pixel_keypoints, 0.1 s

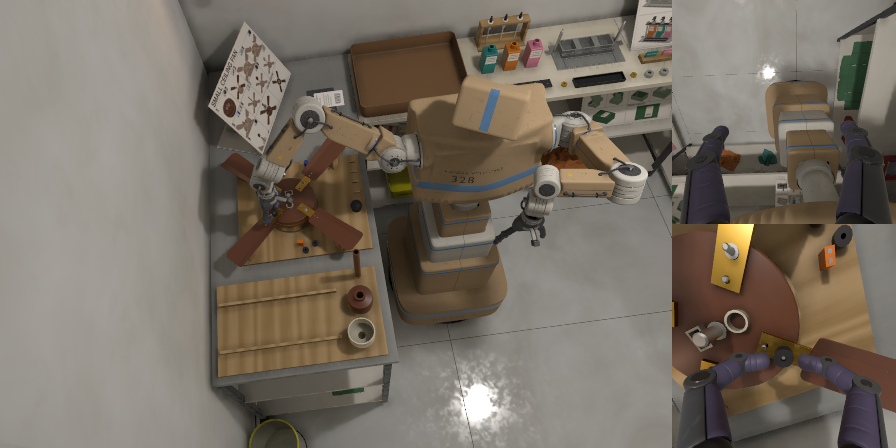R -216 -37 1906, 6 45 89, -34 85 -41, 29, tips 0 -23 130, 0 22 131. L 586 45 1736, 7 45 89, -99 13 1, 126, tips 0 75 146, 0 -74 147. Base. Camera 1754, -7 -45 -89

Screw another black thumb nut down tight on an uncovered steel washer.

R432457500437472502439493498t500500500i500500500 L691494500 B500500500
